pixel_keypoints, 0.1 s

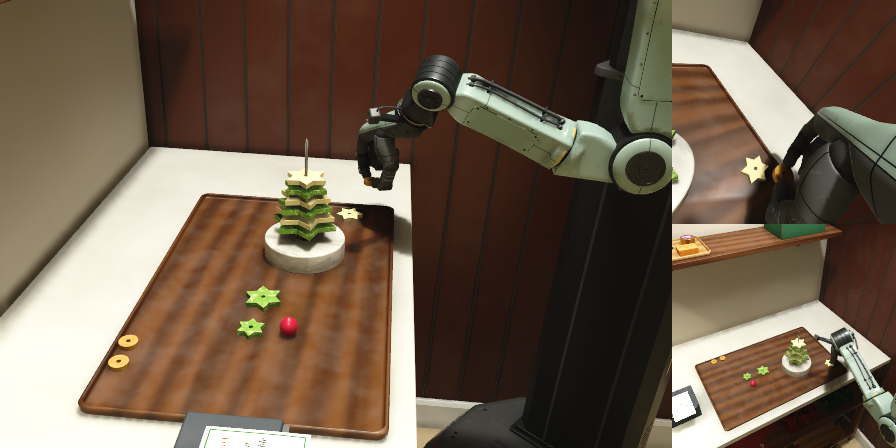R 68 -74 1283, -12 89 44, -38 -45 81, 10, tips 22 35 128, 24 75 130, 8 53 85, -13 49 75. Base. Camera 624, 4 -88 -47

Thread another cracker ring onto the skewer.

R536327486531424488524417484t500500500i500499500m500500501r500500500 B500500500
